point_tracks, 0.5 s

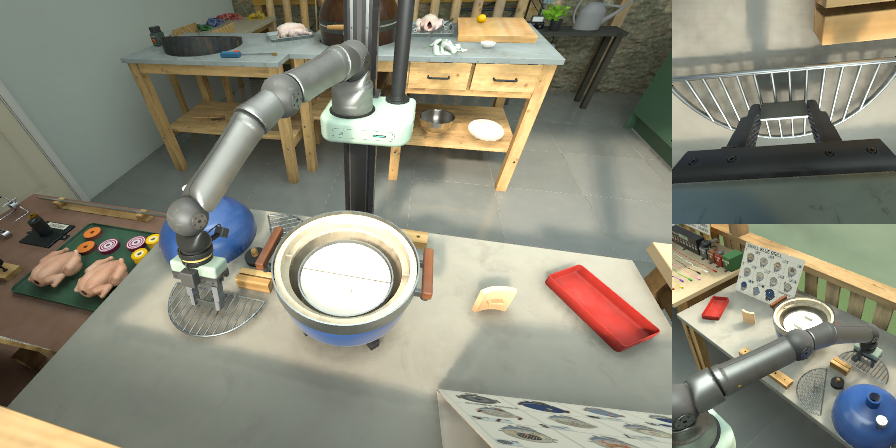R -303 183 723, -2 88 47, 97 14 -21, 54. Base. Camera 644, -4 -73 -68
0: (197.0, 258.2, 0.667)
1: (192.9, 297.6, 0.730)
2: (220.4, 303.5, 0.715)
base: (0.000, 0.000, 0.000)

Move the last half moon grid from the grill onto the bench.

0: (198.3, 260.7, 0.673)
1: (190.5, 298.8, 0.738)
2: (225.2, 306.3, 0.719)
